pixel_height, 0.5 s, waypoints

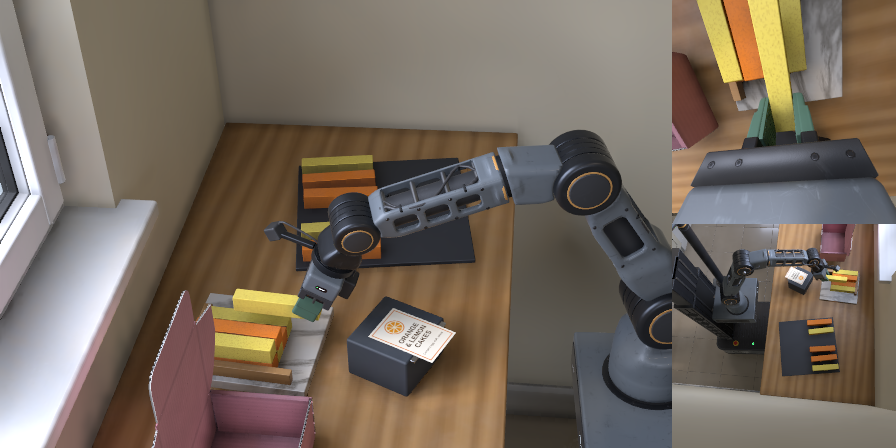R -109 1183 1314, -42 90 10, 22 0 97, 24. Camera 1292, -3 61 79, 100 6 0

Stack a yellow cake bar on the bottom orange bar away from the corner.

R301317082501500501499
